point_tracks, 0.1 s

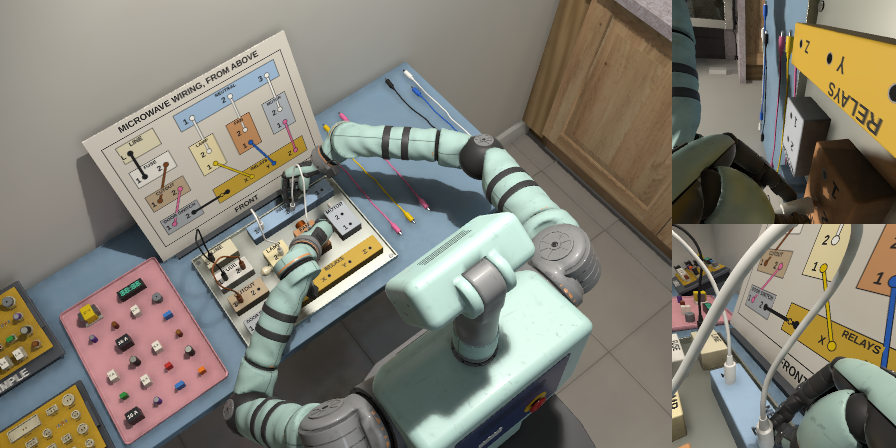R -101 -47 1443, -17 89 42, -94 -28 20, 0, tips 9 44 99, 16 44 103, 6 38 53. L -55 14 1399, -34 -12 93, -74 65 -19, 4, tips 12 -28 104, 13 -52 105, 5 -38 52. Base. Camera 1289, -6 -47 -88
0: (298.6, 153.0, 1.393)
1: (294.9, 203.6, 1.441)
2: (286.7, 201.2, 1.445)
3: (0.009, 0.044, 0.099)
4: (0.016, 0.044, 0.103)
5: (0.006, 0.038, 0.053)
10: (327.9, 236.9, 1.287)
11: (306.0, 233.0, 1.396)
12: (314.1, 225.9, 1.401)
13: (0.012, -0.028, 0.104)
14: (0.013, -0.052, 0.105)
15: (0.005, -0.038, 0.052)
base: (0.000, 0.000, 0.000)

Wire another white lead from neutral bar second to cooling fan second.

0: (299.2, 154.4, 1.394)
1: (295.7, 204.9, 1.442)
2: (287.6, 202.6, 1.446)
3: (0.014, 0.050, 0.096)
4: (0.017, 0.031, 0.096)
10: (328.0, 236.5, 1.286)
11: (305.9, 232.8, 1.395)
12: (314.2, 225.6, 1.400)
